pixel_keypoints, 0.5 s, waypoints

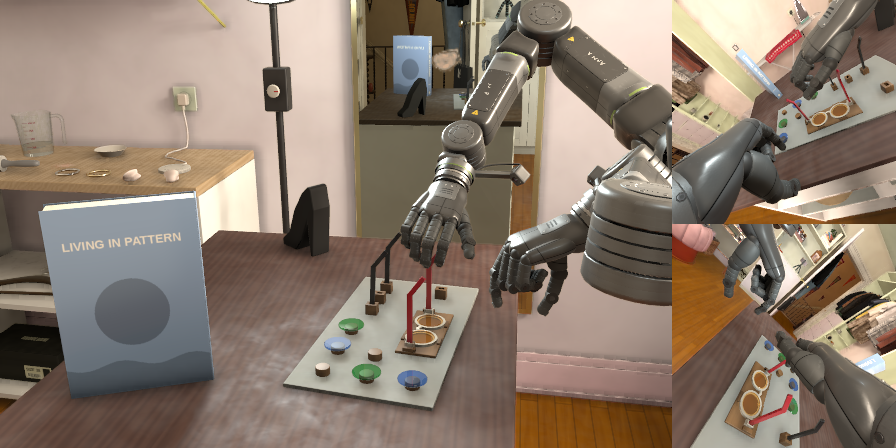R 158 69 1125, -21 97 11, -30 4 -95, 0, tips 64 96 80, 23 81 105, 5 84 111, -13 78 106, -32 69 91. L 254 106 981, -14 93 33, 99 15 -2, 30, tips 15 -16 125, 15 -78 126, 7 -44 74, -9 -40 66, -21 -39 59. Camera 541, -3 -95 -32

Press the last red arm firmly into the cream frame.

R609505522593612522590615522t499500500i500500500m500500500r500501500l500500500 L703492500702619500663610500t500500500i500500500m500500500r500500500l501500499
